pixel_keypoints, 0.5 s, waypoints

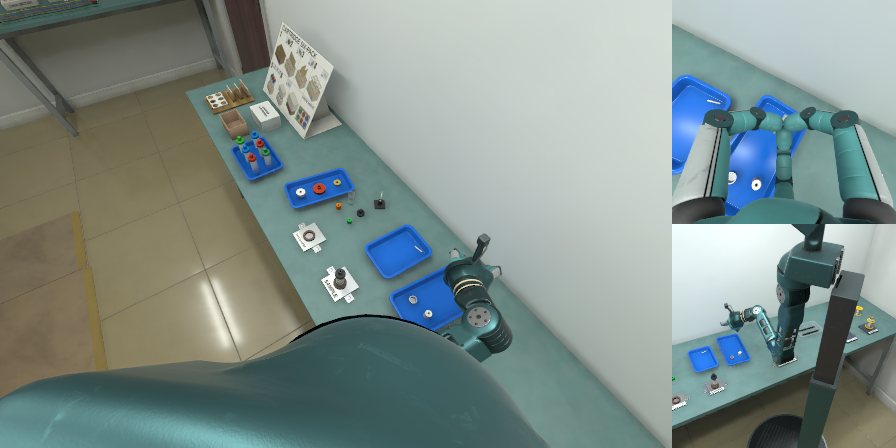R 340 111 712, 52 -6 85, 56 78 -29, 3, tips 0 -11 136, 8 5 137, -8 5 137. Base. Camera 817, 0 -55 -84

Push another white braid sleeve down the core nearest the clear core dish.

R632585492637562490641570492t500505498i496498496m504498496 B500500500
